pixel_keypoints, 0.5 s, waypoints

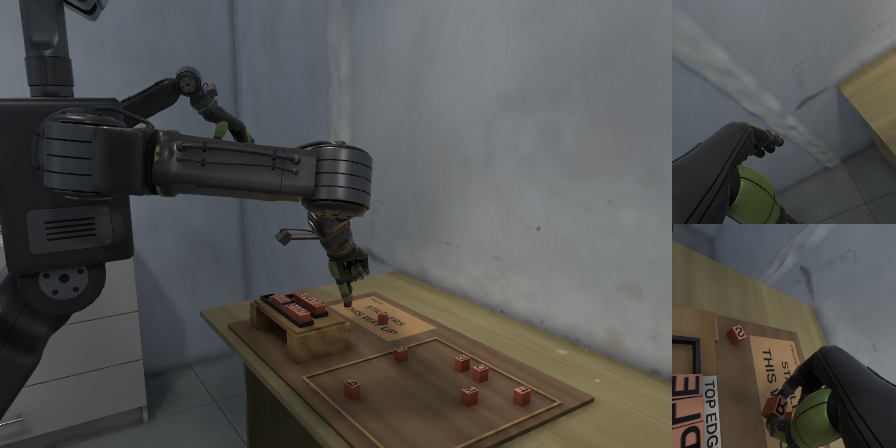R 26 154 1134, 19 96 21, 17 -24 96, 9, tips 15 29 125, 15 61 126, 7 44 66, -10 41 58, -22 41 53. L -281 -183 1423, 1 98 20, -81 13 -58, 96, tips 15 12 123, 21 -106 124, 4 -106 125, -13 -107 122, -28 -104 102. Base. Camera 462, -1 -98 -20

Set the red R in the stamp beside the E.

R486509485498589498494586489t501511497i502490497m500501497r500501499l500500499 L394331500376400500415397500 B500500500
